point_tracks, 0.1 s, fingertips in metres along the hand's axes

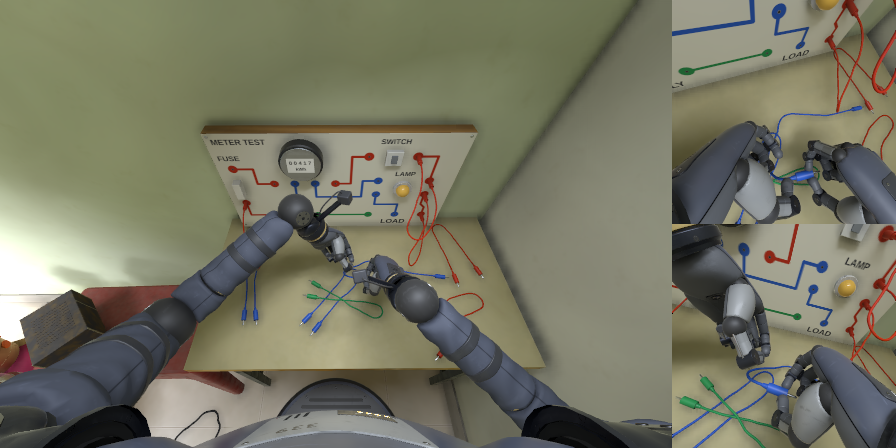R 77 147 644, -37 51 78, 21 -77 60, 1, tips 18 34 106, 19 56 108, 7 45 63, -11 43 56, -22 42 51. L 42 109 635, 50 85 14, -13 23 -96, 16, tips 17 -25 106, 17 -69 108, 6 -43 74, -10 -40 66, -22 -39 60. Base. Head 0 52. Camera 694, 0 -62 -78
0: (389.7, 261.6, 0.550)
1: (364.2, 283.5, 0.637)
2: (365.4, 276.0, 0.650)
3 thumb: (0.018, 0.034, 0.106)
4 index: (0.019, 0.056, 0.108)
5 middle: (0.007, 0.045, 0.063)
6 ring: (-0.011, 0.043, 0.056)
7 little: (-0.022, 0.042, 0.051)
10: (327.5, 225.8, 0.619)
11: (350.9, 268.6, 0.618)
12: (351.9, 263.0, 0.653)
13 thumb: (0.017, -0.025, 0.106)
14 index: (0.017, -0.069, 0.108)
15 middle: (0.006, -0.043, 0.074)
16 ring: (-0.010, -0.040, 0.066)
17 little: (-0.022, -0.039, 0.060)
base: (0.000, 0.000, 0.000)
head: (0.000, 0.901)

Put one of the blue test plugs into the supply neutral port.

0: (384.2, 259.2, 0.553)
1: (359.7, 281.8, 0.639)
2: (360.6, 274.8, 0.651)
3 thumb: (0.018, 0.039, 0.103)
4 index: (0.020, 0.050, 0.104)
6 ring: (-0.010, 0.042, 0.056)
7 little: (-0.021, 0.042, 0.051)
10: (329.5, 228.1, 0.622)
11: (352.5, 271.2, 0.618)
12: (353.4, 265.8, 0.653)
13 thumb: (0.017, -0.024, 0.107)
14 index: (0.017, -0.069, 0.107)
15 middle: (0.006, -0.043, 0.073)
16 ring: (-0.010, -0.041, 0.066)
17 little: (-0.021, -0.039, 0.060)
head: (-0.001, 0.901)
